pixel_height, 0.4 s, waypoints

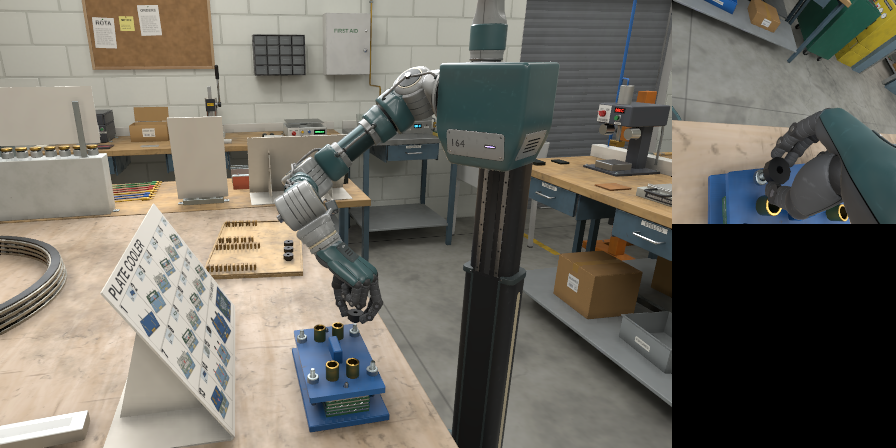R 34 437 784, -2 100 -3, 93 1 -38, 23, tips 15 27 124, 25 65 126, 6 65 125, -10 41 59, -22 40 54. Base. Camera 545, 0 32 95, 100 0 0

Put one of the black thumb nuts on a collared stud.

R354316097500500500485t501506499i499496499m500499500r500499501l500500500 B500500500
